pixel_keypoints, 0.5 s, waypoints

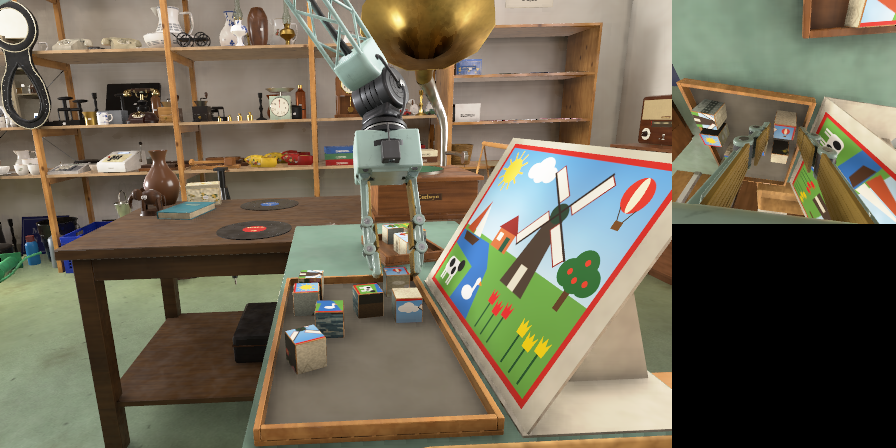R 104 66 759, 5 95 -31, 100 -4 3, 54. Camera 307, -3 -97 -24

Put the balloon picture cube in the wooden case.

R552459500549555501567555499
